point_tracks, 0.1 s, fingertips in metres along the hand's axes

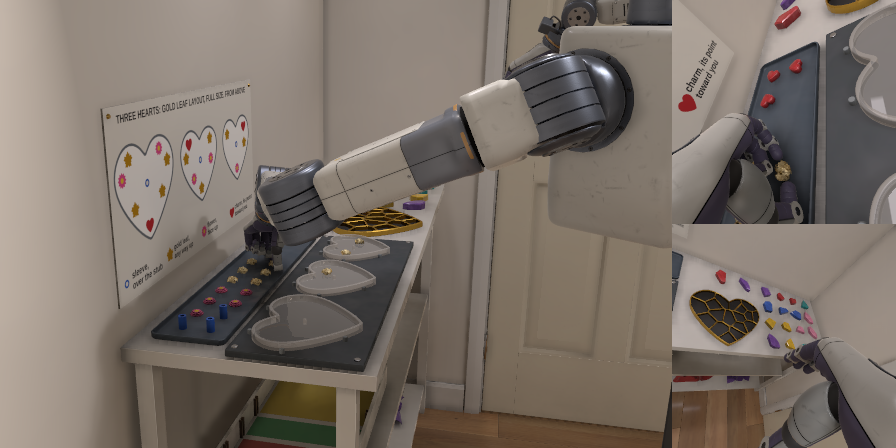R 416 -266 1521, -1 96 28, -70 -20 68, 96, tips 15 -12 123, 21 106 124, 4 106 125, -13 107 122, -28 104 102. L -127 89 1392, -1 96 28, 29 26 -92, 15, tips 17 -26 107, 17 -68 107, 6 -43 74, -10 -40 65, -22 -39 59. Base. Camera 456, 0 -96 -27
0: (526.5, 47.9, 1.488)
1: (545.9, 105.7, 1.481)
2: (499.4, 101.5, 1.560)
3 thumb: (0.015, -0.012, 0.123)
4 index: (0.021, 0.106, 0.124)
5 middle: (0.004, 0.106, 0.125)
6 ring: (-0.013, 0.107, 0.122)
7 little: (-0.028, 0.104, 0.102)
10: (271.6, 209.6, 1.359)
11: (274.6, 269.3, 1.376)
12: (271.0, 263.8, 1.408)
13 thumb: (0.017, -0.026, 0.107)
14 index: (0.017, -0.068, 0.107)
15 middle: (0.006, -0.043, 0.074)
16 ring: (-0.010, -0.040, 0.065)
17 little: (-0.022, -0.039, 0.059)
base: (0.000, 0.000, 0.000)

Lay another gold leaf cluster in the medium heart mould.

0: (526.5, 48.0, 1.488)
1: (545.9, 105.7, 1.481)
2: (499.4, 101.6, 1.560)
10: (271.7, 210.3, 1.359)
11: (274.6, 269.9, 1.377)
12: (271.1, 264.6, 1.407)
13 thumb: (0.017, -0.028, 0.107)
14 index: (0.018, -0.065, 0.108)
